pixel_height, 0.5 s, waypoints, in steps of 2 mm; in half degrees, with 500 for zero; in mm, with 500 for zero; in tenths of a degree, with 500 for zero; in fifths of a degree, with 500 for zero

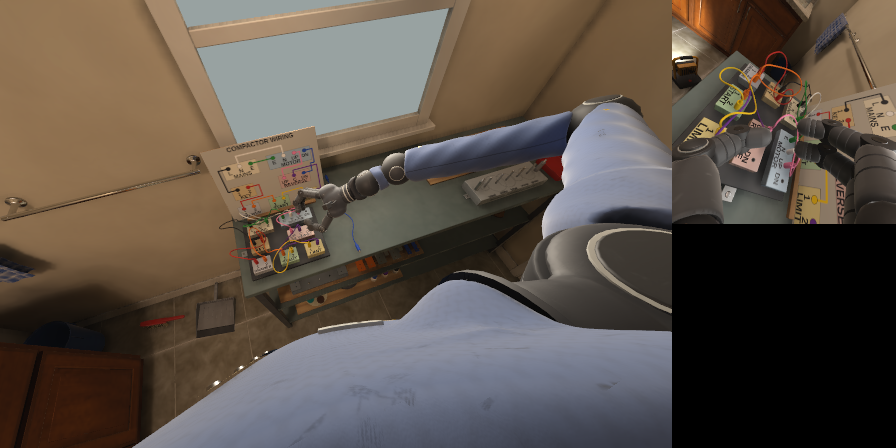R -121 716 471, -82 56 -7, -45 -57 69, 28, tips 0 -26 159, 15 24 160, -15 24 160. Base. Head -19 58. Camera 1733, 0 85 52, 100 0 0

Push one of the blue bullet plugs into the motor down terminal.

R310215513567443487499t500499500i500500500m500500500 B500500500
